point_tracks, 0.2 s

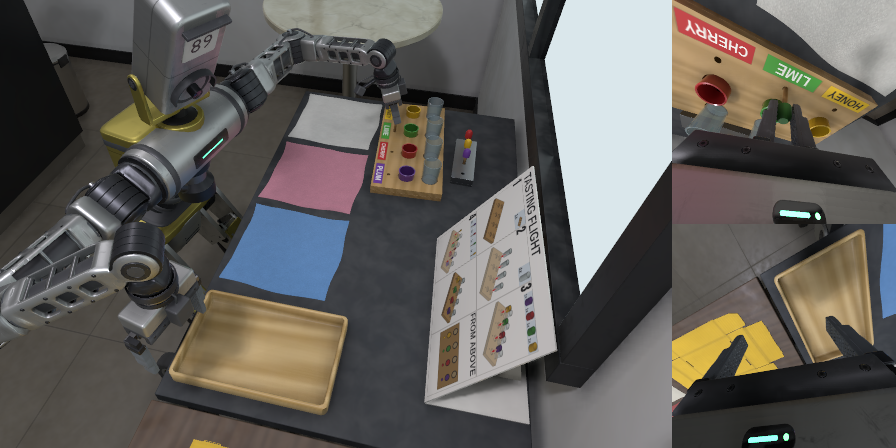R -257 178 763, -1 68 73, 43 -66 62, 110. L 179 -316 1403, 28 64 72, -5 -74 68, 19. Base. Camera 1665, 1 -68 -73
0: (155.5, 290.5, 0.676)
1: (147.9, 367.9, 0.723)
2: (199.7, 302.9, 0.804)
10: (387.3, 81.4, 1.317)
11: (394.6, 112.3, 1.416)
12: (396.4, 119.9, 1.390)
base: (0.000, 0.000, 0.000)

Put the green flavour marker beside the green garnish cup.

10: (387.2, 82.7, 1.320)
11: (394.9, 115.3, 1.413)
12: (395.8, 119.2, 1.399)
